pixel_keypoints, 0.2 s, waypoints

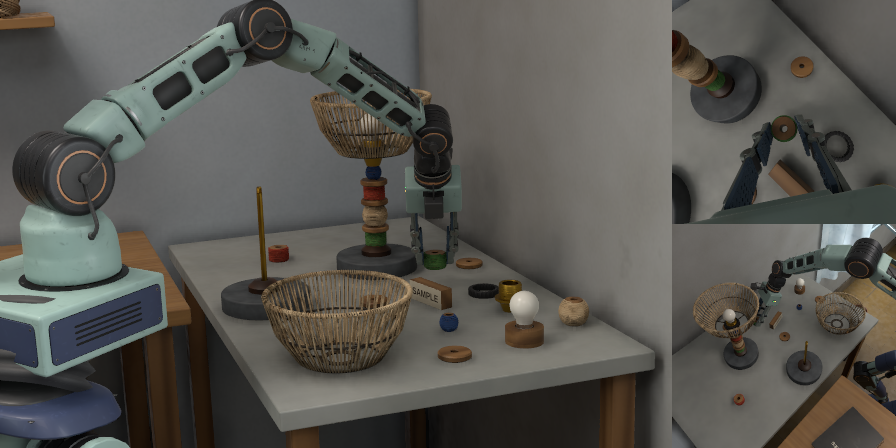R 179 50 2030, 8 72 68, 100 -3 -8, 40. Base. Camera 1350, -4 -97 -24

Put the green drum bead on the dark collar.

R580437492566512491593511493 B500500500
